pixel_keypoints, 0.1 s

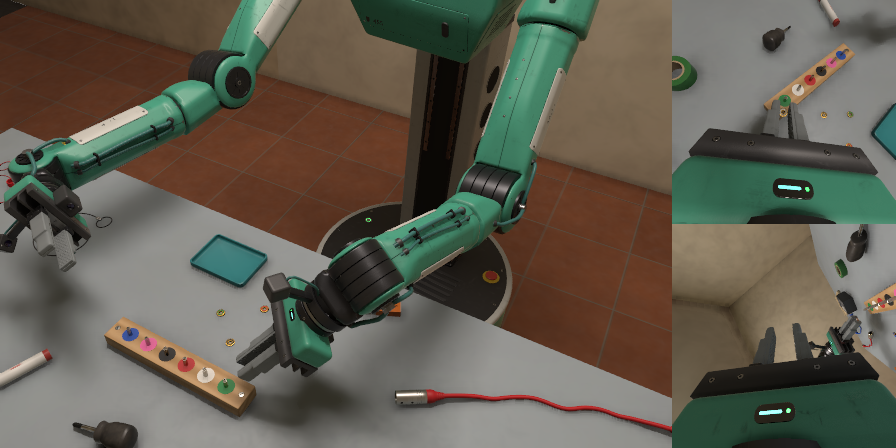R -361 38 771, 46 52 -72, 42 58 69, 26. L -115 185 784, -73 59 35, -20 -67 72, 13. Camera 735, 0 -74 -68

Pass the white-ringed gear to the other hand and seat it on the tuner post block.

R211474500 L461640504396704497397723509
